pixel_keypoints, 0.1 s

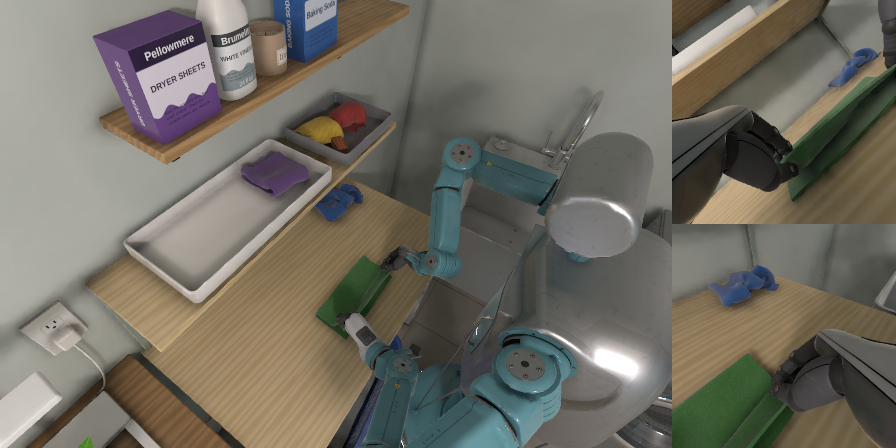R 147 132 1085, -65 52 55, 22 -56 80, 0, tips 17 46 122, 21 54 124, 4 55 125. L 29 268 961, -35 19 92, 52 85 2, 0, tips 15 -41 123, 22 -55 125, 4 -52 124. Base. Camera 1787, 3 -66 -75

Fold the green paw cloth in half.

R580536500549569501549562501t500511495i499490496m501496498 L529656500t503485494i498513495m500504498
